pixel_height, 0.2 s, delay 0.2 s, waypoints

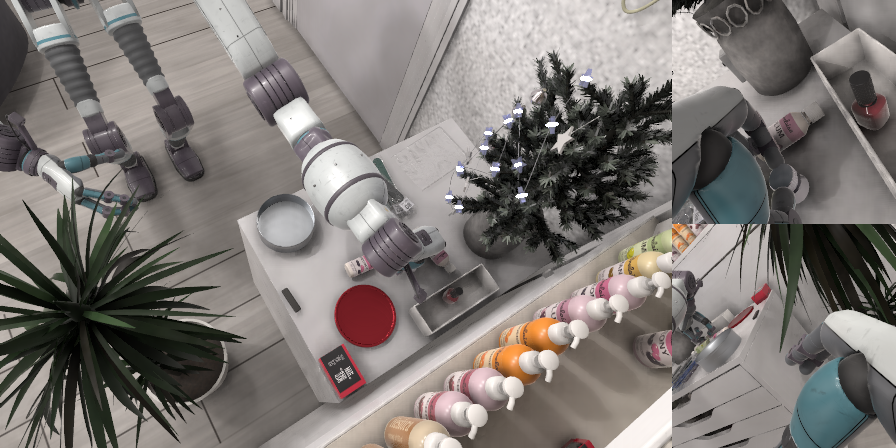R -406 919 486, 87 35 34, 36 0 -93, 119, tips 21 -14 152, 30 130 154, 6 130 155. L 283 910 303, -1 100 0, -81 -1 -59, 10, tips 24 -36 132, 26 -78 135, 9 -54 86. Camera 932, 10 91 39, 99 -11 0

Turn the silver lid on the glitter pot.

R122178012501499499500t500500500 L411260022501499499490t500494498i501507498m500500496
